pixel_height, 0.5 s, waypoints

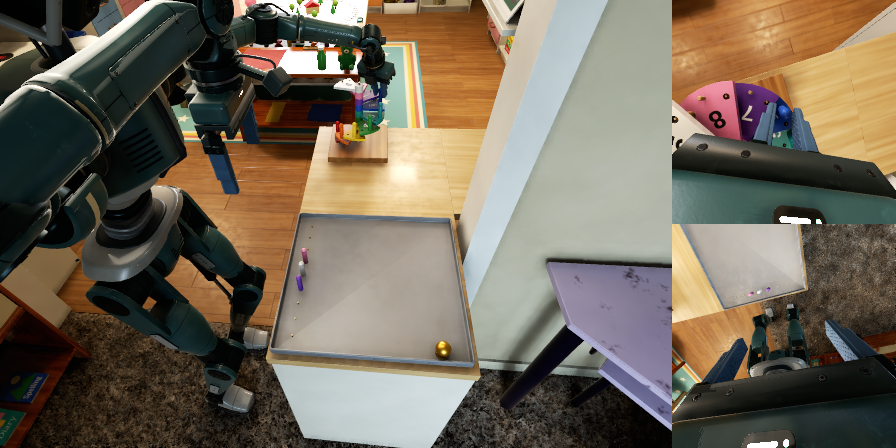R -157 332 443, 0 100 0, -10 0 -100, 110. L 122 602 1148, 21 93 30, 81 1 -58, 22. Base. Camera 801, -3 74 68, 100 4 0

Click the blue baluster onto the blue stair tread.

R241159469 L379084224 B500500500
